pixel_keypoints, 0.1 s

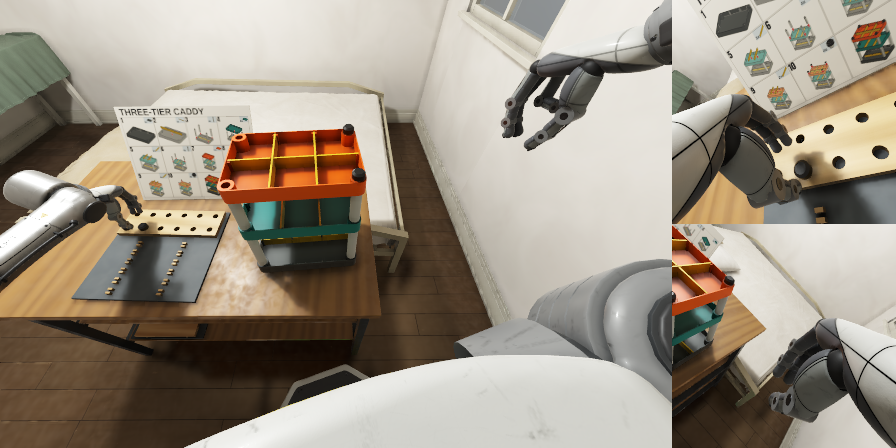R 291 -139 372, -1 61 79, -28 -76 59, 19, tips 16 33 134, 26 68 135, 6 68 136, -10 43 71. L -607 -20 715, 0 63 78, 26 75 -60, 44, tips 14 -21 134, 25 -81 136, 7 -81 136, -11 -43 71. Base. Head -17 52. Camera 626, 0 -62 -79

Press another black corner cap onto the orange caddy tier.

R750224500t500501500i500500500r500500500 L269449512297503515302482507t500500500m500500500r500500500 B500500500
